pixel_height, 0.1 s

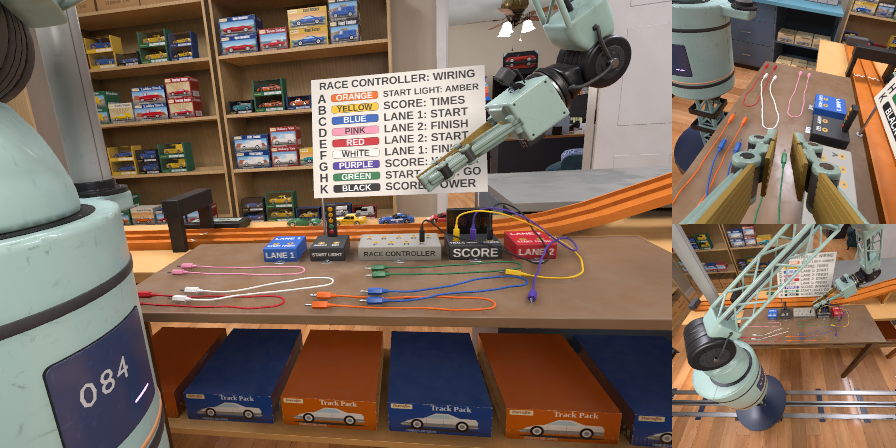R 177 113 753, -83 56 2, 3 0 100, 20. Base. Camera 303, -2 25 97, 100 7 0

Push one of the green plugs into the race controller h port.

R430176190500500499500 B459500501
